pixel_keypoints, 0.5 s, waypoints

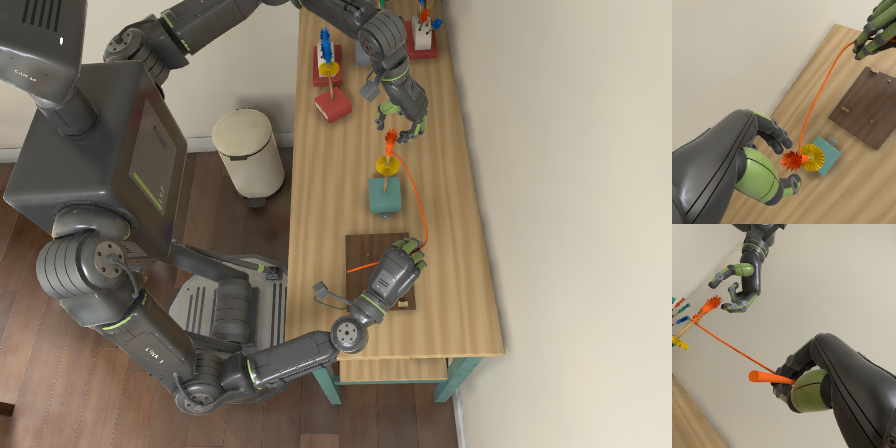R 156 44 947, 61 -41 68, 22 -74 -64, 0, tips 15 43 124, 23 49 125, 6 48 125, -10 43 56, -22 42 51. L 118 -195 975, -26 37 89, -91 -41 -10, 34, tips 15 -22 124, 24 -71 126, 7 -72 125, -10 -40 66, -21 -39 60. Base. Camera 1056, -8 -48 -87

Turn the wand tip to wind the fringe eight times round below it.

R543573501t502515494i498492497m499493496r500500500l500500500 L562329496552348514556380501t500497500i500503500m500502499r500500500l500500500 B500500500
